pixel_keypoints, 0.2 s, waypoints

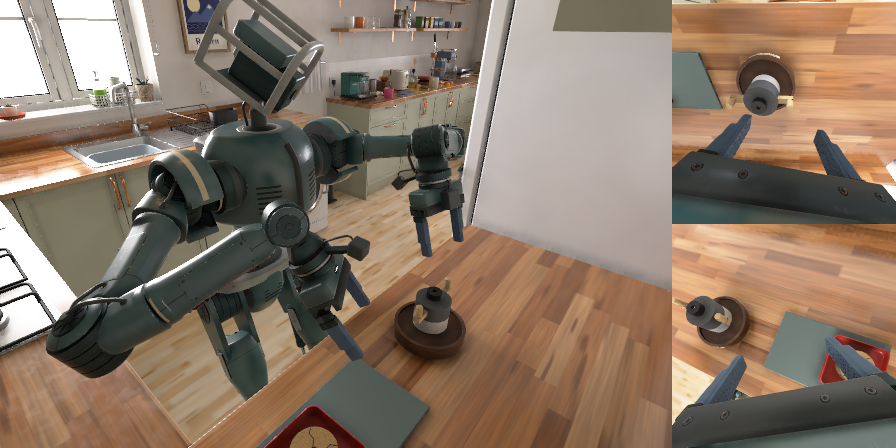R 36 161 607, 53 78 33, -15 47 -87, 110. L 222 40 777, 19 95 23, 81 -29 51, 87. Base. Camera 596, 0 -88 -47

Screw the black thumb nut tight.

R481565500525609500517693500 L593433543626500531586528519 B500500500
